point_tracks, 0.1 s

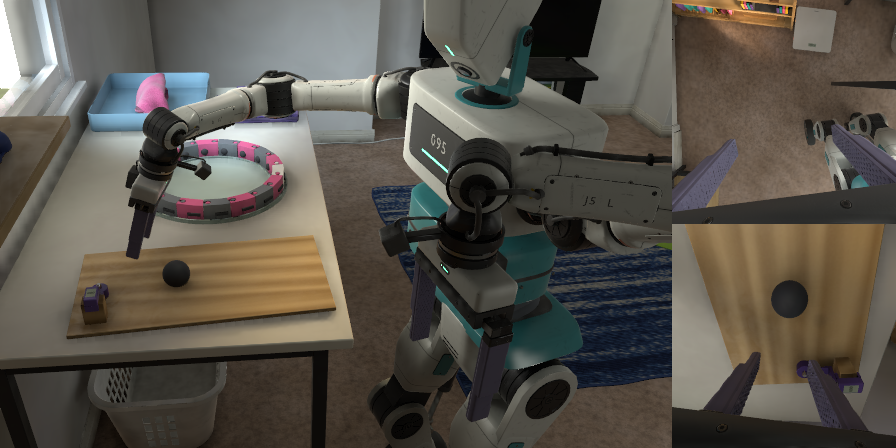R -391 35 1264, -34 79 51, -4 53 -85, 64. L 133 172 764, -3 85 53, -37 -50 78, 128. Base. Camera 821, 3 -85 -53
0: (149.6, 191.0, 1.203)
1: (144.1, 229.1, 1.299)
2: (131.6, 252.4, 1.228)
10: (459.6, 286.5, 0.700)
11: (417.3, 327.2, 0.822)
12: (479.5, 411.2, 0.706)
base: (0.000, 0.000, 0.000)

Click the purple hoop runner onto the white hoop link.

0: (133.4, 203.9, 1.164)
1: (124.1, 243.0, 1.255)
2: (114.5, 267.8, 1.184)
10: (459.7, 286.5, 0.700)
11: (417.3, 327.1, 0.822)
12: (479.5, 411.3, 0.706)
